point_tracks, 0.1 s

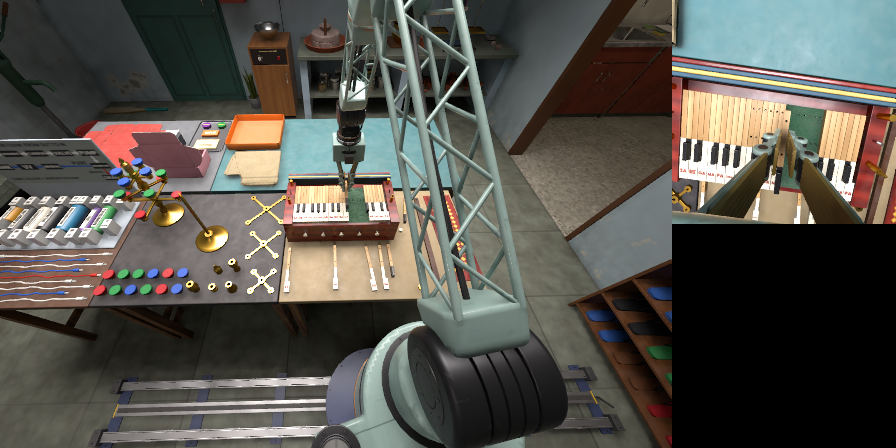R 45 -169 1103, -1 60 80, 100 -2 2, 11. Base. Camera 1000, 0 -59 -81
0: (346.4, 163.3, 1.007)
1: (341.8, 184.9, 1.103)
2: (348.7, 184.7, 1.103)
base: (0.000, 0.000, 0.000)

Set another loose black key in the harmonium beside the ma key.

0: (346.8, 164.7, 1.022)
1: (343.5, 185.5, 1.119)
2: (348.0, 185.4, 1.119)
